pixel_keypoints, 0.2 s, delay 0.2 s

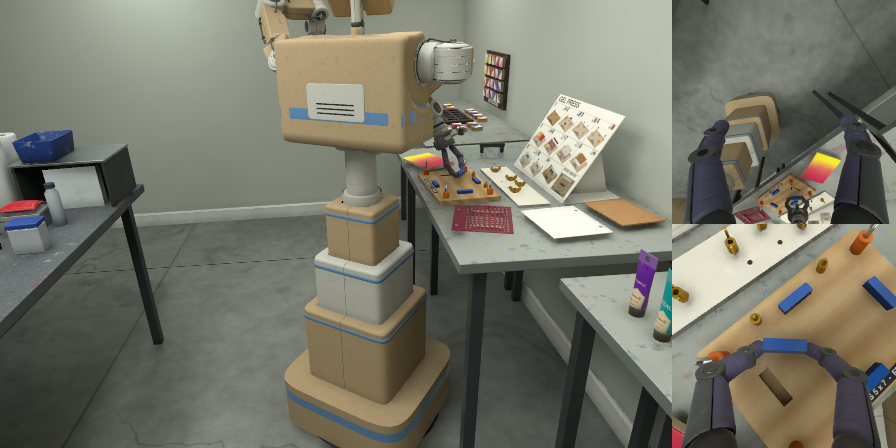R 437 -187 1738, 45 89 5, -61 35 -71, 44, tips 0 -30 146, 0 31 146. L -68 -550 1981, 6 92 40, 65 -34 68, 126, tips 0 75 146, 0 -74 147. Base. Camera 1412, -6 -92 -40

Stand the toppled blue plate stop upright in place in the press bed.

R606378501624421498618426504t500516496i500477494 L480250500494293500470301500 B500500500
